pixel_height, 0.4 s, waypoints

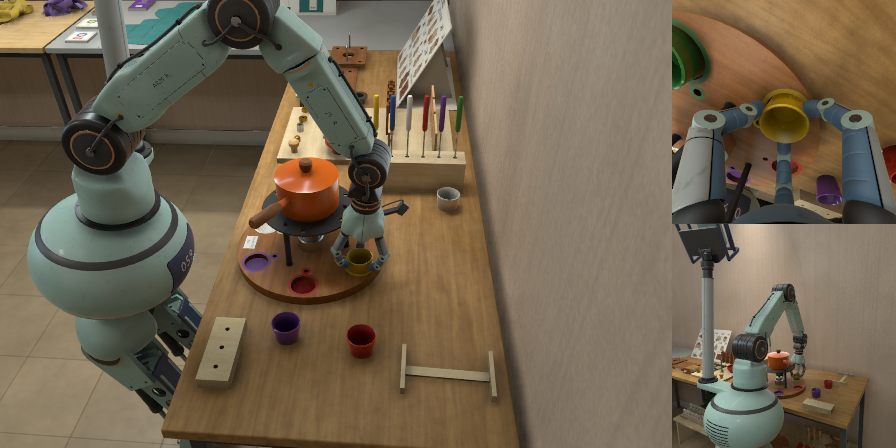R 24 837 945, -8 99 7, -10 7 -99, 48, tips 0 -32 146, 28 16 146, -27 16 145. Base. Camera 882, -2 62 79, 100 3 0

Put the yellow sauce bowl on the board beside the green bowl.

R358258044500500500515t500492500i507504501m493504501
